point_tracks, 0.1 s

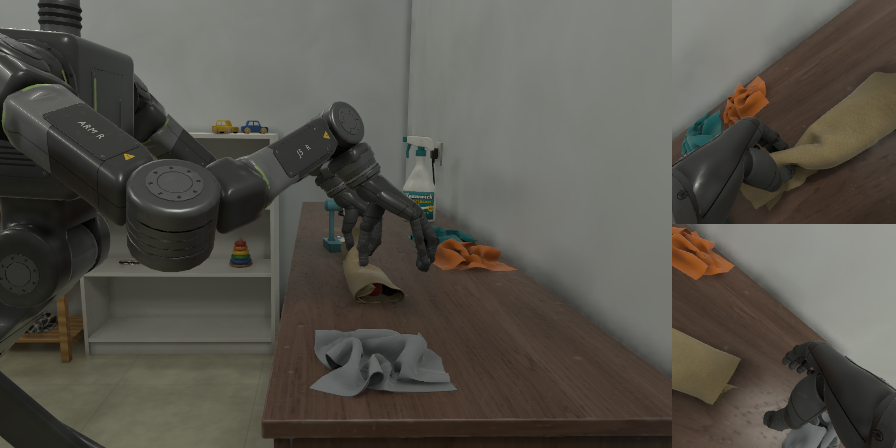R 90 56 859, -5 98 18, 100 4 4, 76, tips 15 2 124, 21 92 126, 4 92 125, -13 92 122, -27 90 109. L 51 63 1146, -10 99 9, -99 -10 -5, 5, tips 15 -33 124, 21 -54 125, 4 -53 125, -13 -48 122, -27 -49 110. Base. Camera 1108, 1 -98 -18
0: (397.2, 183.1, 0.837)
1: (361.7, 257.2, 0.857)
2: (421.7, 259.8, 0.861)
3: (0.015, 0.002, 0.124)
4: (0.021, 0.092, 0.126)
5: (0.004, 0.092, 0.125)
6: (-0.013, 0.092, 0.122)
7: (-0.027, 0.090, 0.109)
10: (365.1, 196.1, 1.136)
11: (353.1, 252.1, 1.146)
12: (364.9, 253.2, 1.147)
13: (0.015, -0.033, 0.124)
14: (0.021, -0.054, 0.125)
15: (0.004, -0.053, 0.125)
16: (-0.013, -0.048, 0.122)
17: (-0.027, -0.049, 0.110)
base: (0.000, 0.000, 0.000)

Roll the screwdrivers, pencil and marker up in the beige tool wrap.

0: (397.4, 183.1, 0.837)
1: (361.7, 257.3, 0.857)
2: (422.0, 259.9, 0.861)
4: (0.021, 0.092, 0.125)
6: (-0.013, 0.093, 0.122)
7: (-0.028, 0.094, 0.107)
10: (365.6, 198.9, 1.137)
11: (355.2, 255.0, 1.147)
12: (365.9, 255.8, 1.148)
13: (0.015, -0.035, 0.124)
14: (0.021, -0.053, 0.125)
15: (0.004, -0.052, 0.125)
